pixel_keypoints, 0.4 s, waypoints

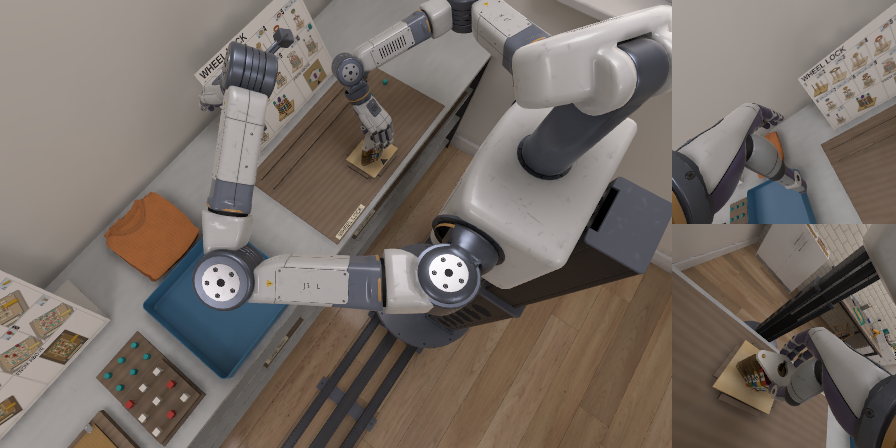R 113 -256 1073, -4 42 91, 80 55 -22, 48, tips 16 16 124, 20 79 126, 4 79 126, -12 72 122, -28 75 109. L -200 -235 768, 3 33 94, 81 54 -22, 96, tips 15 12 123, 21 -106 124, 4 -106 125, -13 -107 122, -28 -104 102. Base. Camera 1880, -3 -33 -94

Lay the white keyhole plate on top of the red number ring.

R543327505530363503545377506t500512498i499493499m501496499r500500500l500500500 L385269500 B500500500
